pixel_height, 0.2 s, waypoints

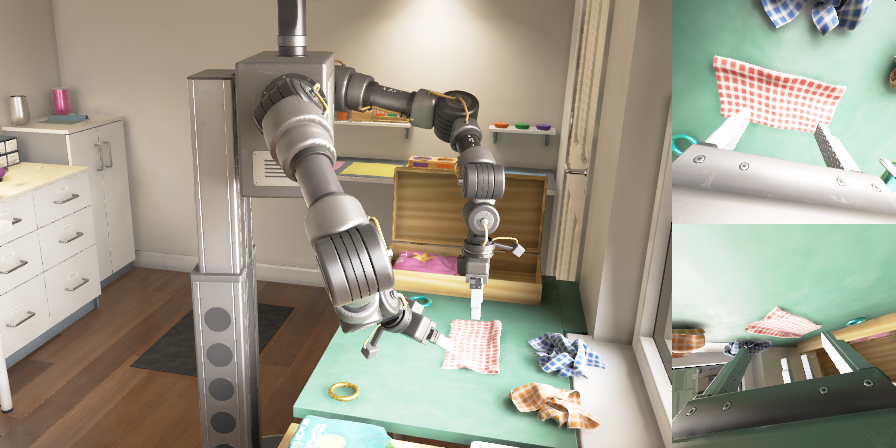R 193 649 1253, 57 62 54, -69 0 72, 100. L 322 639 1386, 2 100 -4, -25 -3 -97, 90. Base. Camera 742, 0 31 95, 100 -1 0

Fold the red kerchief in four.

R426336092500500500500 L475309093499498499472 B500500500
